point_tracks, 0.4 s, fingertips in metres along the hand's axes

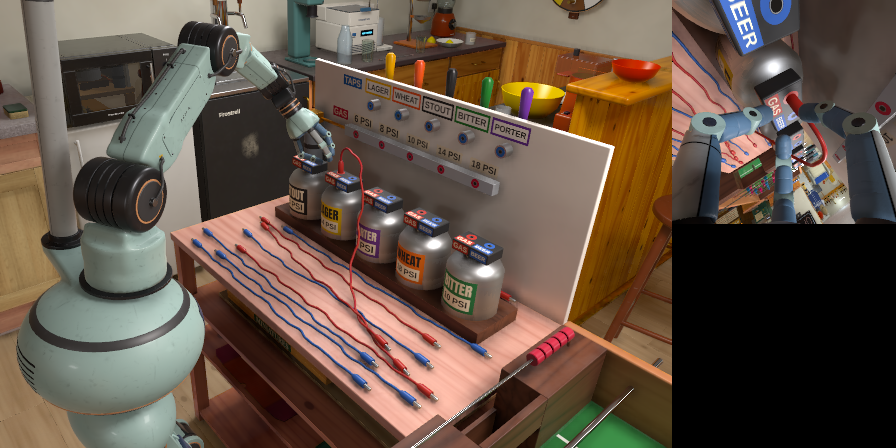R -29 -187 1598, 57 77 29, 81 -48 -33, 31, tips 0 -21 145, 21 13 146, -22 12 146. Base. Camera 844, 3 -88 -47
0: (299.2, 120.8, 1.563)
1: (317.3, 160.7, 1.606)
2: (331.9, 151.2, 1.590)
3 thumb: (0.000, -0.021, 0.145)
4 index: (0.021, 0.013, 0.146)
5 middle: (-0.022, 0.012, 0.146)
base: (0.000, 0.000, 0.000)

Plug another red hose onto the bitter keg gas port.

0: (280.5, 109.9, 1.515)
1: (290.5, 152.4, 1.575)
2: (308.0, 146.8, 1.554)
3 thumb: (0.000, -0.026, 0.147)
4 index: (0.022, 0.013, 0.147)
5 middle: (-0.022, 0.013, 0.147)
